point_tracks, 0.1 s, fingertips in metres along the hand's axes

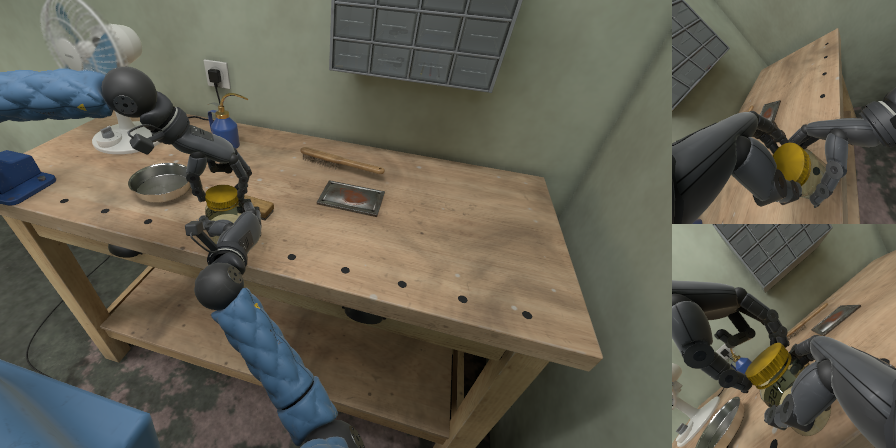R -233 -22 716, -67 -31 67, 74 -41 54, 59, tips 17 10 124, 27 85 125, 6 86 124, -16 88 121. L -223 -62 677, -8 76 65, -92 20 -34, 52, tips 16 -13 124, 27 -82 125, 6 -81 124, -13 -40 63. Camera 544, 5 -76 -64
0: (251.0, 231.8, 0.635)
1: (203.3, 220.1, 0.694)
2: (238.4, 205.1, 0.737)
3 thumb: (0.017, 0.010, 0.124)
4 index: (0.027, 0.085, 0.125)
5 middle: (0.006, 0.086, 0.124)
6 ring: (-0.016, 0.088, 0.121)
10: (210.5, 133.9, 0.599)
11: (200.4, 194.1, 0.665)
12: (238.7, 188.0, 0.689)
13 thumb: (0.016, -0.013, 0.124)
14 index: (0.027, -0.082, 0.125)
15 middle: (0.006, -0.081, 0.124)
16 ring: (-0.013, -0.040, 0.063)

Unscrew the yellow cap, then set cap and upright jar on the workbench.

0: (250.7, 231.7, 0.634)
1: (206.5, 218.6, 0.698)
2: (235.0, 206.4, 0.732)
3 thumb: (0.020, 0.045, 0.116)
4 index: (0.026, 0.067, 0.123)
5 middle: (0.005, 0.076, 0.123)
6 ring: (-0.016, 0.082, 0.121)
10: (210.2, 133.5, 0.598)
11: (205.2, 195.0, 0.662)
12: (233.8, 186.4, 0.690)
13 thumb: (0.020, -0.046, 0.117)
14 index: (0.026, -0.064, 0.122)
15 middle: (0.006, -0.065, 0.121)
16 ring: (-0.013, -0.040, 0.061)
